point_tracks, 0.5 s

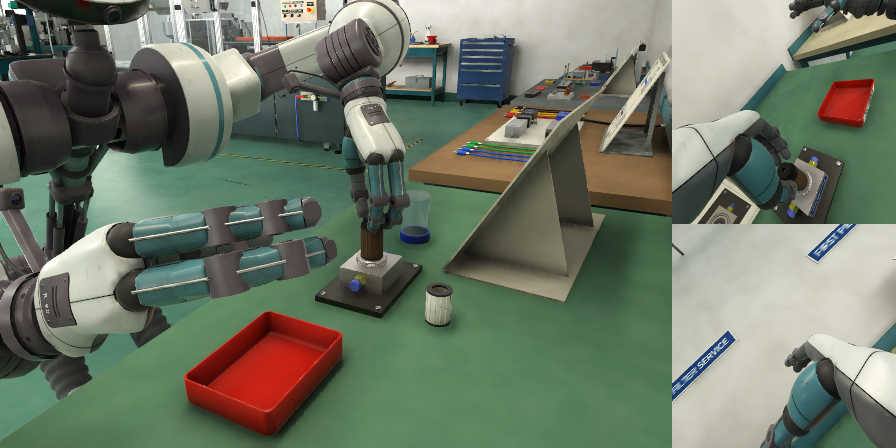R -46 8 366, 92 -21 34, 33 -7 -94, 119, tips 21 -13 152, 30 130 154, 6 130 155. L 54 -18 769, 2 92 38, -43 -34 84, 35, tips 22 -30 153, 33 -85 154, 9 -85 155. Camera 393, -2 -93 -37
0: (91.2, 274.5, 0.326)
1: (253.6, 237.9, 0.431)
2: (295.1, 228.7, 0.300)
3: (0.021, -0.013, 0.152)
4: (0.030, 0.130, 0.154)
5: (0.006, 0.130, 0.155)
10: (371.5, 133.1, 0.722)
11: (362.2, 205.8, 0.791)
12: (379.9, 217.4, 0.746)
13: (0.022, -0.030, 0.153)
14: (0.033, -0.085, 0.154)
15: (0.009, -0.085, 0.155)

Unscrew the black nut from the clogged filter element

0: (91.3, 274.9, 0.325)
1: (253.7, 238.1, 0.431)
2: (295.2, 229.1, 0.300)
10: (373.0, 132.2, 0.722)
11: (375.0, 205.1, 0.792)
12: (367.7, 217.4, 0.743)
14: (0.033, -0.086, 0.154)
